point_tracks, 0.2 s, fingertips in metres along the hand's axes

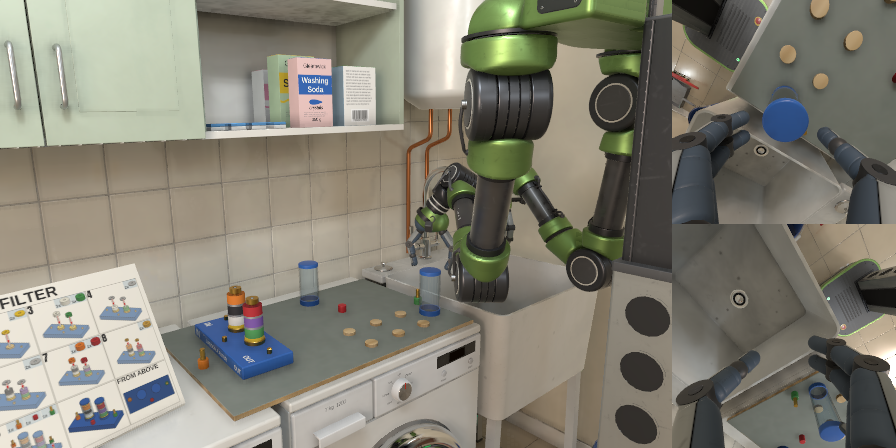R 475 42 1460, 3 98 21, 14 20 -97, 52, tips 0 -35 145, 12 34 147, -12 34 146. L 259 103 1355, 2 98 21, -93 -6 37, 74, tips 0 46 145, 12 -45 147, -12 -45 146. Base. Camera 546, -3 -98 -21
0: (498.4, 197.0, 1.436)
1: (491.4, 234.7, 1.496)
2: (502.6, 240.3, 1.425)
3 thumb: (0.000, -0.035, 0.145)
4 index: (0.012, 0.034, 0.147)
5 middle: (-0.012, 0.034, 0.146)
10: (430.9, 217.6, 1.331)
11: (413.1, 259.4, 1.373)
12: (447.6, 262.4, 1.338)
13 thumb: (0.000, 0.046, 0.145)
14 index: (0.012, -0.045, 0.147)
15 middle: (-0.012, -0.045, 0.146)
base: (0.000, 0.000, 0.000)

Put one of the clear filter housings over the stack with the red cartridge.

0: (498.4, 197.0, 1.435)
1: (491.3, 234.6, 1.496)
2: (502.6, 240.4, 1.425)
4 index: (0.012, 0.035, 0.147)
5 middle: (-0.012, 0.035, 0.146)
10: (429.9, 239.2, 1.342)
11: (413.7, 280.1, 1.383)
12: (445.0, 283.3, 1.351)
13 thumb: (0.000, 0.041, 0.145)
14 index: (0.012, -0.041, 0.147)
15 middle: (-0.012, -0.040, 0.146)
